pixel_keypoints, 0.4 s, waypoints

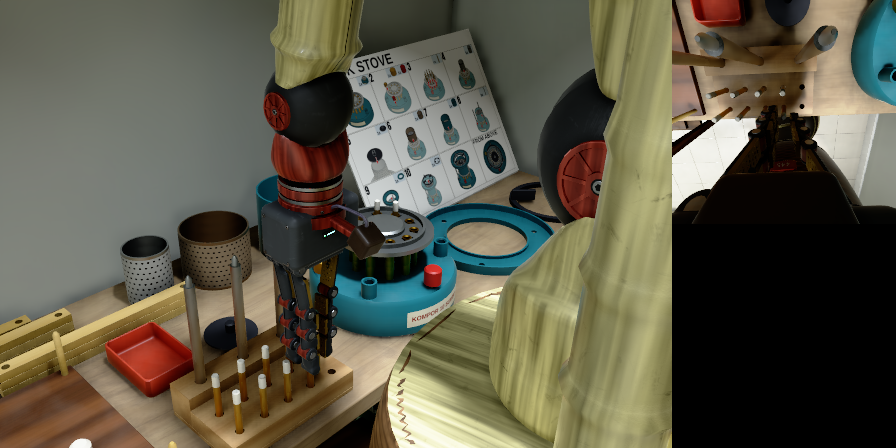R -25 133 767, 0 88 47, 71 -33 62, 18. Camera 564, -1 -89 -46

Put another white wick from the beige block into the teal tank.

R474538500470685507482672493
